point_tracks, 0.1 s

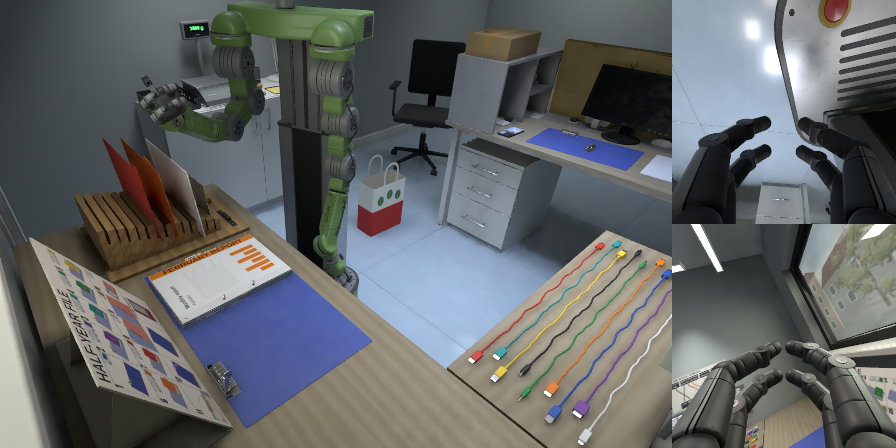R -397 -284 950, 31 11 -94, -80 57 -19, 3, tips 18 -10 146, 18 9 146, -18 9 146, -18 -9 146. L 22 241 1767, 25 65 72, -71 -38 59, 29, tips 18 23 146, 18 -22 147, -18 -22 147, -18 22 147. Base. Camera 1576, 1 -84 -55
0: (165.7, 107.1, 1.063)
1: (166.1, 96.5, 0.952)
2: (157.2, 101.7, 0.948)
3: (0.018, -0.010, 0.146)
4: (0.018, 0.009, 0.146)
5: (-0.018, 0.009, 0.146)
6: (-0.018, -0.009, 0.146)
10: (333.0, 263.1, 1.681)
11: (335.9, 277.0, 1.782)
12: (344.2, 282.2, 1.753)
13: (0.018, 0.023, 0.146)
14: (0.018, -0.022, 0.147)
15: (-0.018, -0.022, 0.147)
16: (-0.018, 0.022, 0.147)
base: (0.000, 0.000, 0.000)

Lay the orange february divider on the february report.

0: (152.4, 103.1, 1.083)
1: (158.9, 97.5, 0.980)
2: (148.8, 102.3, 0.973)
3: (0.018, -0.011, 0.147)
4: (0.018, 0.011, 0.147)
5: (-0.018, 0.010, 0.147)
6: (-0.018, -0.011, 0.147)
10: (333.0, 263.1, 1.681)
11: (336.0, 277.0, 1.782)
12: (344.3, 282.3, 1.752)
13: (0.018, 0.023, 0.147)
14: (0.018, -0.023, 0.147)
15: (-0.018, -0.023, 0.147)
16: (-0.018, 0.023, 0.147)
